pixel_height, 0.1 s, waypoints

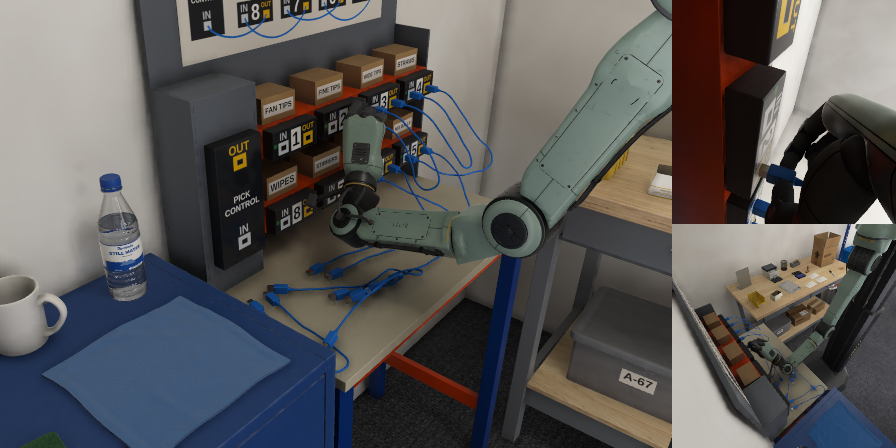R 72 448 1275, 24 -6 97, -5 -100 -5, 2, tips 22 41 128, 25 68 131, 8 55 76, -14 52 67. Base. Camera 714, 1 48 88, 100 -2 0

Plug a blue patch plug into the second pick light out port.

R365117265500500499498t503519490i503481488m500500500r500499500 B500500500
